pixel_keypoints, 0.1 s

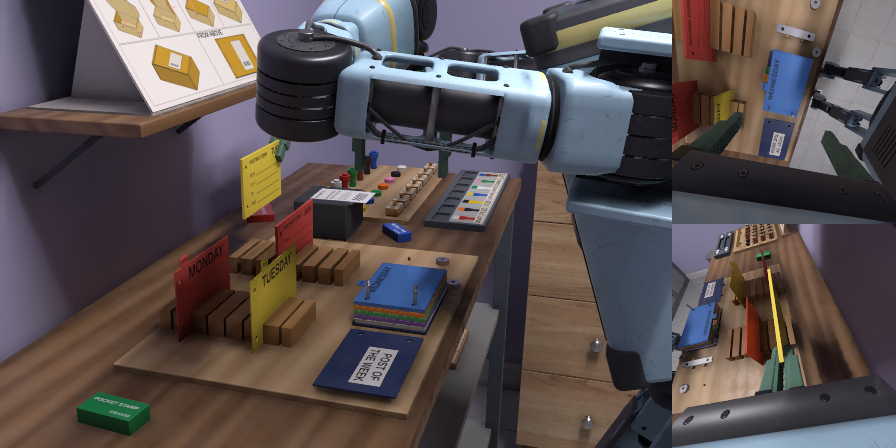R -111 -129 1456, -23 84 -49, -95 -9 30, 4. L 92 -84 1117, 0 95 31, 95 9 -30, 110. Base. Camera 1357, 0 -95 -31

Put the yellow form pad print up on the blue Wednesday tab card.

R463294515453367517444366515 L565284500
